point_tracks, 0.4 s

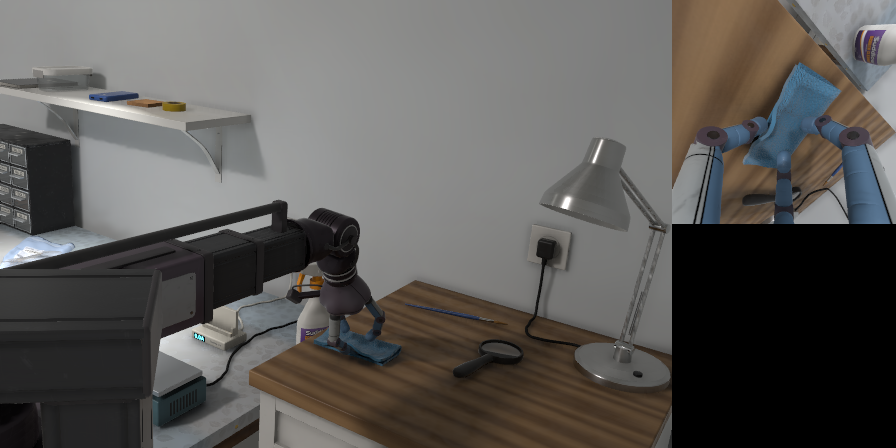R 32 208 1305, 15 79 59, 50 -58 64, 44, tips 0 -30 147, 26 15 147, -26 15 146. Camera 757, 6 -96 -29
0: (342.4, 287.7, 1.233)
1: (343.4, 347.2, 1.284)
2: (360.3, 323.5, 1.325)
3: (0.000, -0.030, 0.147)
4: (0.026, 0.015, 0.147)
5: (-0.026, 0.015, 0.146)

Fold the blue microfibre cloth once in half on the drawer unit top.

0: (332.9, 291.5, 1.207)
1: (336.8, 349.4, 1.264)
2: (353.3, 324.9, 1.301)
3: (0.000, -0.029, 0.147)
4: (0.026, 0.015, 0.146)
